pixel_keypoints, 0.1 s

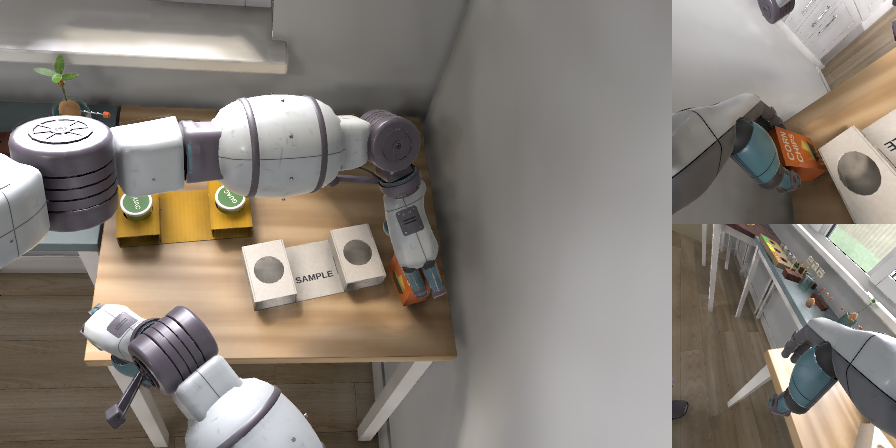R -326 209 994, -11 50 86, -76 -60 25, 74, tips 22 11 153, 30 105 154, 6 106 154. L 136 69 1101, 20 40 89, -32 -83 45, 75, tips 21 -9 154, 30 -105 154, 6 -105 155. Base. Camera 1051, 12 -50 -86

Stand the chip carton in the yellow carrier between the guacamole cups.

R277657500311726501272670499t500500500i500499500m500500500 L572512490570524488588583494t500493500i500505501m500504500
